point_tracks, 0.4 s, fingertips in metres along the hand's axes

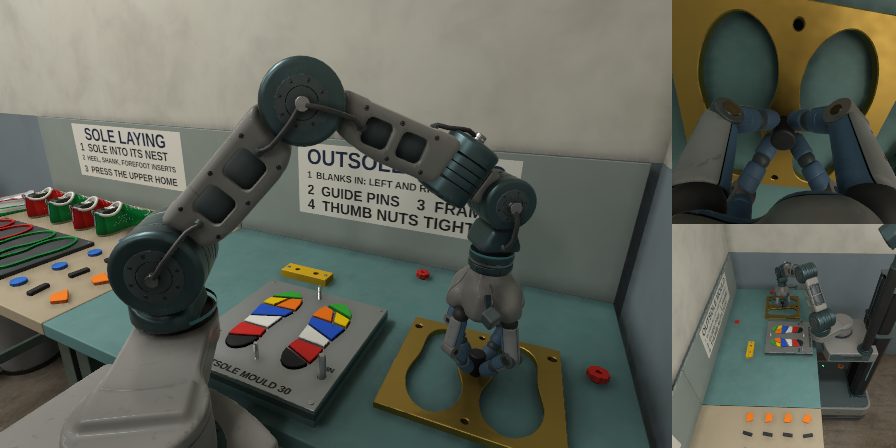R 218 211 630, 0 94 34, -47 -30 83, 19, tips 0 -19 154, 18 0 154, 0 18 154, -19 0 155. Base. Camera 450, 0 -94 -34
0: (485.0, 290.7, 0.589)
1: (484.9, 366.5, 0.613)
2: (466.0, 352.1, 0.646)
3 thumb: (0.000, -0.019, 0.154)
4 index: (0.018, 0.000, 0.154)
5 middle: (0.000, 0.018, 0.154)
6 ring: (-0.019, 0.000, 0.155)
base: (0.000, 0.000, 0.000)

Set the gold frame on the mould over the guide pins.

0: (486.2, 284.1, 0.585)
1: (481.9, 357.9, 0.615)
2: (470.3, 349.2, 0.635)
3 thumb: (0.000, 0.004, 0.139)
4 index: (-0.018, 0.000, 0.127)
5 middle: (0.000, -0.018, 0.127)
6 ring: (0.020, 0.000, 0.125)
